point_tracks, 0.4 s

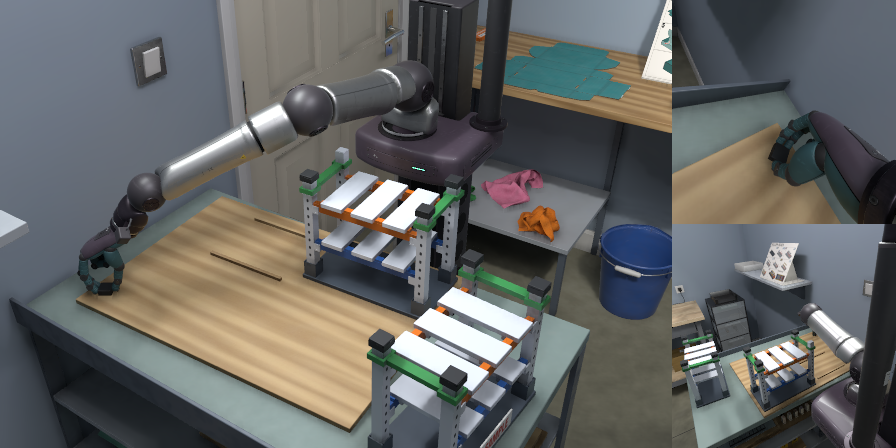R -476 127 1535, 2 87 49, -100 1 2, 23, tips 15 28 124, 24 66 126, 6 66 125, -10 40 64, -21 39 58. Base. Camera 969, -2 -83 -55
0: (94.1, 234.4, 1.476)
1: (115.0, 284.4, 1.535)
2: (94.2, 284.6, 1.536)
3: (0.015, 0.028, 0.124)
4: (0.024, 0.066, 0.126)
5: (0.006, 0.066, 0.125)
6: (-0.010, 0.040, 0.064)
7: (-0.021, 0.039, 0.058)
base: (0.000, 0.000, 0.000)

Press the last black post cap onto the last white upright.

0: (95.4, 222.4, 1.467)
1: (111.4, 273.8, 1.524)
2: (97.7, 273.7, 1.525)
3: (0.016, 0.041, 0.121)
4: (0.023, 0.059, 0.123)
5: (0.006, 0.060, 0.123)
6: (-0.010, 0.040, 0.060)
7: (-0.020, 0.040, 0.055)
